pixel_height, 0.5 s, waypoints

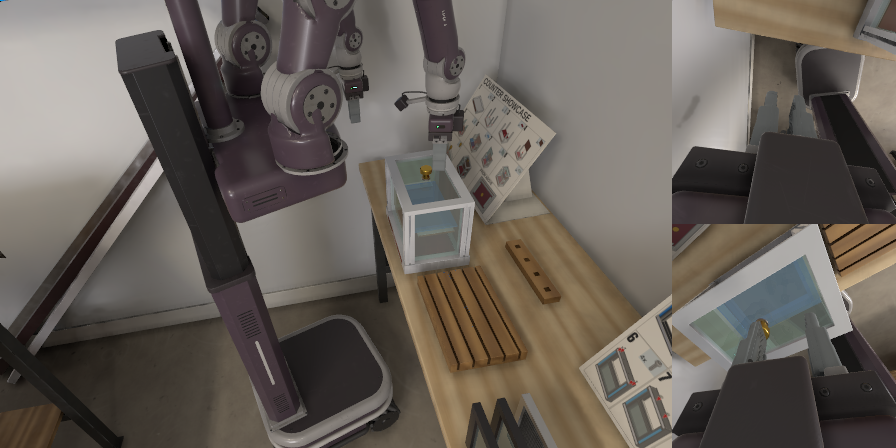R 179 527 837, 0 100 1, -23 1 -97, 44. L -9 550 1151, 0 100 0, 11 0 -99, 16. Base. Camera 813, -7 64 77, 99 12 0

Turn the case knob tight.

R471179292499463501500 L354116263500500500500 B500500500
